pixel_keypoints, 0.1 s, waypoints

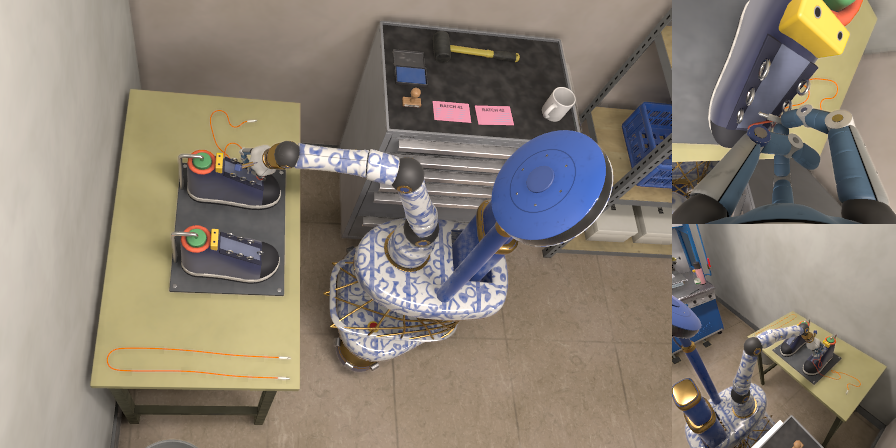R -263 -181 2059, -53 3 85, 18 -97 14, 14, tips 0 28 101, 8 1 135, -8 1 135. Base. Camera 1962, 17 -43 -89

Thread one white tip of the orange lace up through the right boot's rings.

R426409504409418505411409504t500500499i489499494m511499493 B500499500
